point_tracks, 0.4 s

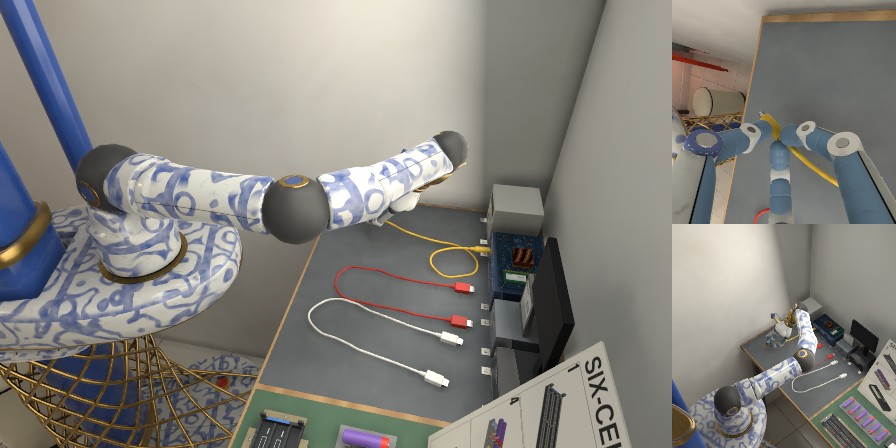R 76 -23 998, -49 42 77, 67 74 3, 9, tips 0 -21 147, 8 0 143, -7 0 142. Base. Camera 651, -4 -79 -62
0: (402.4, 186.3, 0.906)
1: (365.3, 207.6, 0.998)
2: (374.0, 217.2, 0.998)
3: (0.000, -0.021, 0.147)
4: (0.008, 0.000, 0.143)
5: (-0.007, 0.000, 0.142)
base: (0.000, 0.000, 0.000)

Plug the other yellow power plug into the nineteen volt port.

0: (403.6, 188.3, 0.891)
1: (375.6, 208.2, 0.997)
2: (382.3, 217.9, 0.993)
4: (-0.006, -0.001, 0.135)
5: (0.006, -0.002, 0.135)
